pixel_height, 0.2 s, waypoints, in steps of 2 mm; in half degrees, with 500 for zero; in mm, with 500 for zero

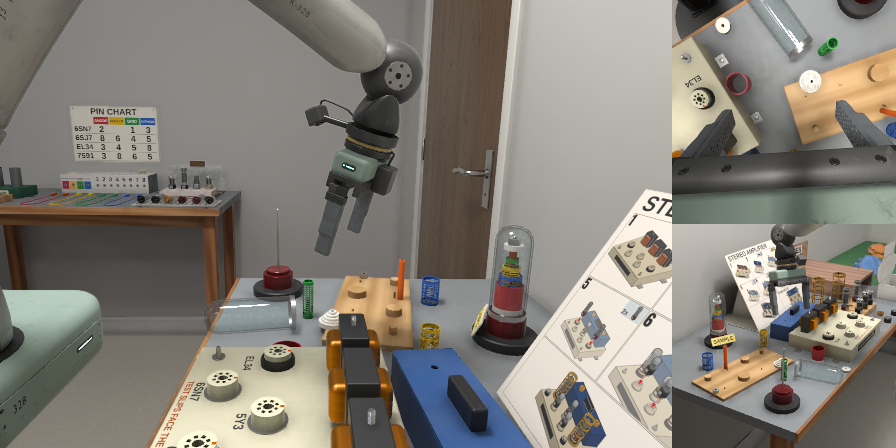R 10 145 611, -26 96 14, 38 -4 93, 110. Camera 1125, 0 21 98, 100 -2 0

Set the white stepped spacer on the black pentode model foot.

R339242481502506504500
